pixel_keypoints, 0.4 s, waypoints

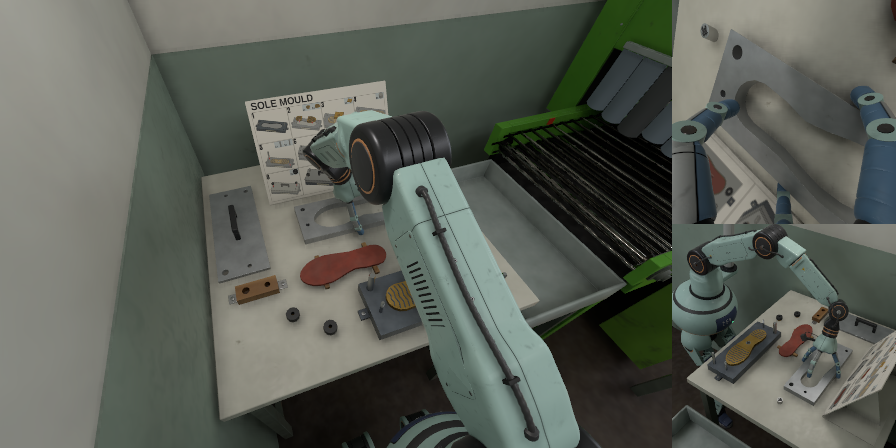R 81 -55 893, 44 46 77, -84 50 18, 142, tips 0 -63 147, 77 40 143, -78 44 143. Base. Head -19 50. Camera 1526, 0 -65 -76

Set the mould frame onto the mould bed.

R509439502539461509512485496t500523500i457480507m545475508
